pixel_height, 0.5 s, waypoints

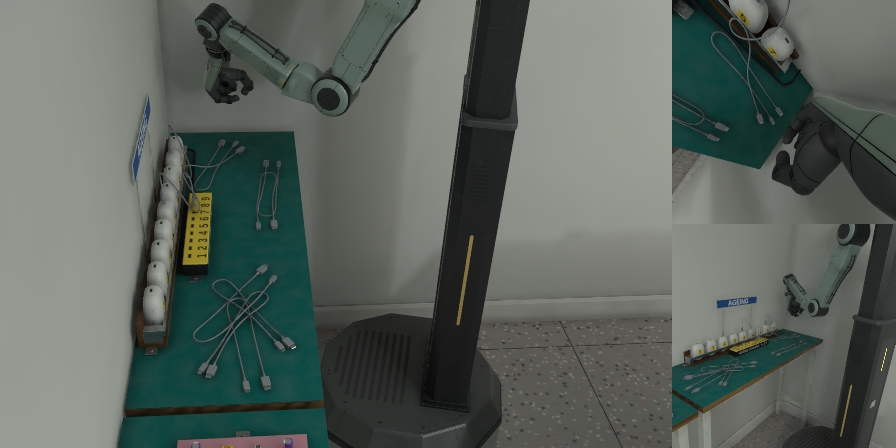R -216 933 1985, 65 67 36, -76 60 24, 5, tips 22 39 129, 24 75 131, 8 53 90, -13 48 80. Base. Camera 1114, 2 56 83, 100 -4 0

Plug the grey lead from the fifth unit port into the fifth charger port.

R240100160484447469501t500500500i500500500m500500500r500500501 B500500500
